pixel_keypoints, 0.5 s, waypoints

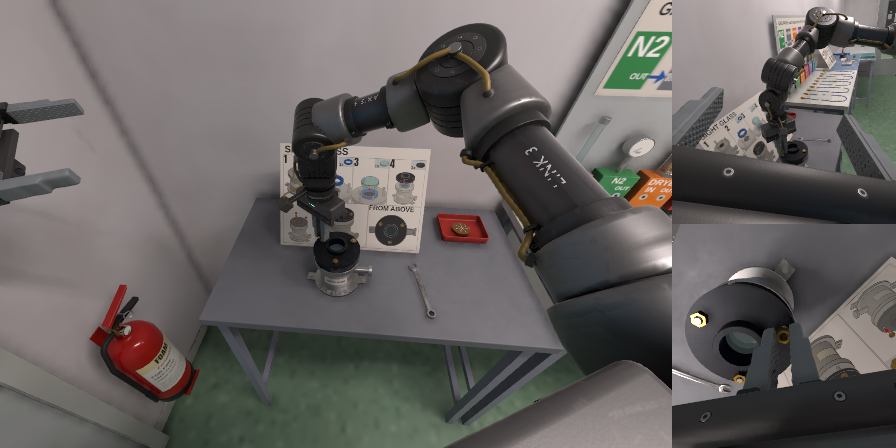R -35 24 694, 0 73 68, -74 -46 50, 12. L -340 -105 354, 94 -26 22, 33 85 -41, 110. Base. Camera 640, 0 -73 -68

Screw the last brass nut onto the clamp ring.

R484459510489520512482513506 L127405500 B500500499
